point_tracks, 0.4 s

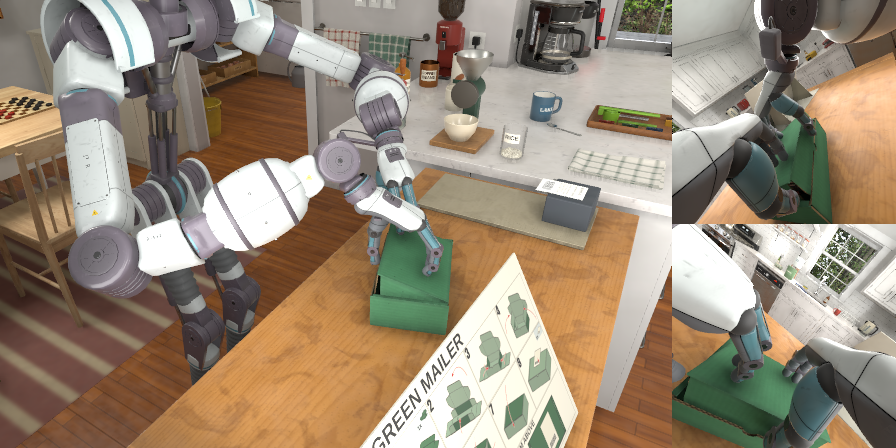R 134 73 1055, 8 86 50, 95 9 -30, 90, tips 22 3 153, 30 114 155, 6 112 155. L 138 -7 1151, 14 95 29, -22 -26 94, 50, tips 22 -23 153, 29 -94 155, 6 -93 155. Base. Camera 725, -2 -85 -52
0: (399.8, 206.9, 0.995)
1: (374.8, 255.9, 1.072)
2: (428.0, 261.7, 1.038)
3: (0.022, 0.003, 0.153)
4: (0.030, 0.114, 0.155)
5: (0.006, 0.112, 0.155)
10: (391.5, 166.9, 1.116)
11: (392.0, 215.9, 1.185)
12: (402.5, 223.9, 1.118)
13: (0.022, -0.023, 0.153)
14: (0.029, -0.094, 0.155)
15: (0.006, -0.093, 0.155)
base: (0.000, 0.000, 0.000)

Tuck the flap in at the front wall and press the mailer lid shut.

0: (400.0, 207.6, 0.995)
1: (374.8, 256.3, 1.072)
2: (427.7, 262.4, 1.039)
4: (0.030, 0.113, 0.155)
5: (0.006, 0.111, 0.155)
10: (391.8, 167.9, 1.117)
11: (392.3, 216.7, 1.186)
12: (402.6, 224.8, 1.120)
14: (0.029, -0.092, 0.155)
